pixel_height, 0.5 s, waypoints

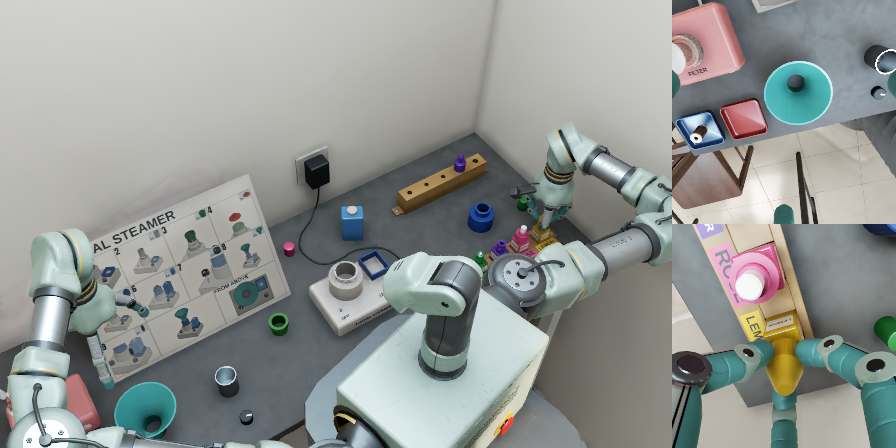R 448 1290 1070, 0 100 1, 30 -1 95, 19, tips 0 -17 146, 15 9 146, -16 10 146. L -420 1093 649, 0 100 0, 70 0 72, 142, tips 0 82 147, 71 -41 147, -71 -41 147. Base. Camera 1378, -1 77 64, 100 2 0

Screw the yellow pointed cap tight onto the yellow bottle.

R543219087500596501486t500509496i489494494m510492495 L103340284500500500500 B500500500
